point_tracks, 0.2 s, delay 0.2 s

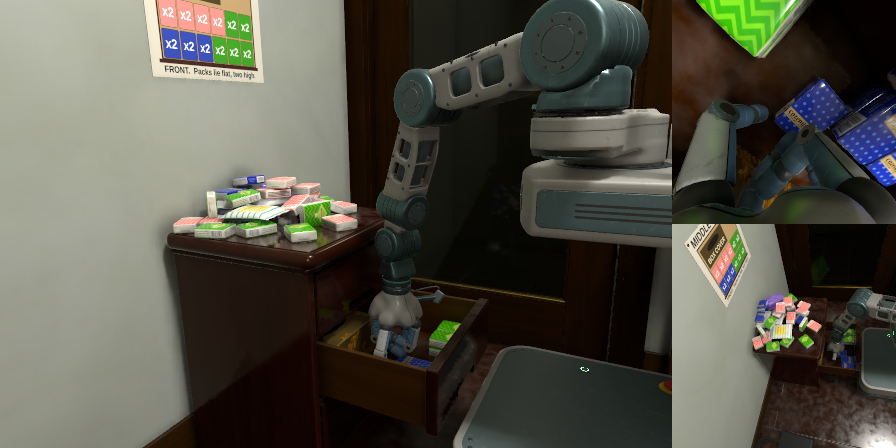R 124 290 998, 0 97 25, -52 21 -83, 63, tips 0 -41 158, -23 0 97, 0 41 158, 15 0 129. Base. Camera 793, -4 -97 -23
0: (394.6, 306.4, 0.969)
1: (400.6, 349.7, 1.032)
2: (384.7, 367.1, 0.964)
3: (0.000, -0.041, 0.158)
4: (-0.023, 0.000, 0.097)
5: (0.000, 0.041, 0.158)
6: (0.015, 0.000, 0.129)
base: (0.000, 0.000, 0.000)

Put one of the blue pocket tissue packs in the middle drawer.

0: (392.4, 306.3, 0.970)
1: (397.2, 349.0, 1.036)
2: (381.5, 366.4, 0.967)
4: (-0.024, 0.000, 0.098)
6: (0.017, 0.000, 0.127)
